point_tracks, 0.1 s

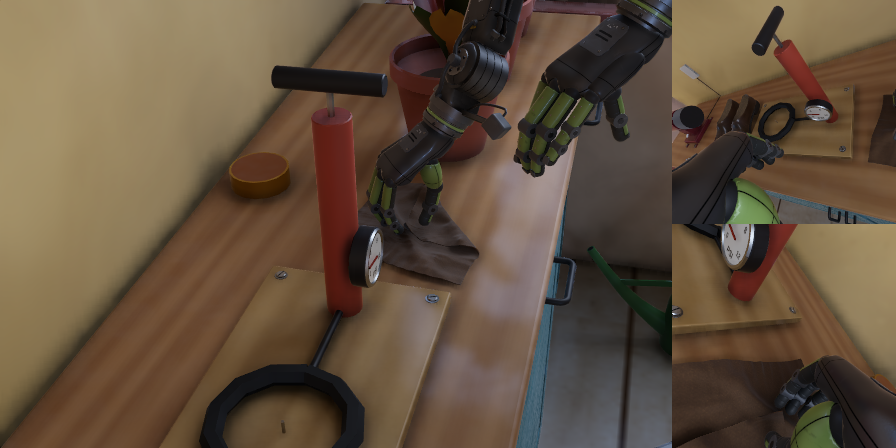R 104 -5 1203, 8 82 56, -95 23 -20, 25, tips 15 27 124, 21 67 125, 4 68 125, -13 68 121, -28 69 110. L 251 -85 914, 6 83 56, 93 -25 26, 96, tips 15 12 123, 21 -106 124, 4 -106 125, -13 -107 122, -28 -104 102. Camera 700, -6 -83 -56
0: (406.5, 143.8, 1.136)
1: (424.7, 215.5, 1.208)
2: (394.3, 223.0, 1.199)
3: (0.015, 0.027, 0.124)
4: (0.021, 0.067, 0.125)
5: (0.004, 0.068, 0.125)
6: (-0.013, 0.068, 0.121)
7: (-0.028, 0.069, 0.110)
10: (583.6, 34.3, 0.847)
11: (619.3, 130.1, 0.929)
12: (524.3, 154.5, 0.899)
13: (0.015, 0.012, 0.123)
14: (0.021, -0.106, 0.124)
15: (0.004, -0.106, 0.125)
16: (-0.013, -0.107, 0.122)
17: (-0.028, -0.104, 0.102)

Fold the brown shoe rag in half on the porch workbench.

0: (408.3, 143.9, 1.136)
1: (424.0, 216.2, 1.207)
2: (398.6, 222.5, 1.200)
3: (0.015, 0.031, 0.124)
4: (0.021, 0.063, 0.125)
5: (0.004, 0.064, 0.125)
6: (-0.013, 0.064, 0.121)
7: (-0.027, 0.063, 0.110)
10: (583.4, 34.4, 0.847)
11: (619.2, 130.2, 0.929)
12: (524.2, 154.6, 0.899)
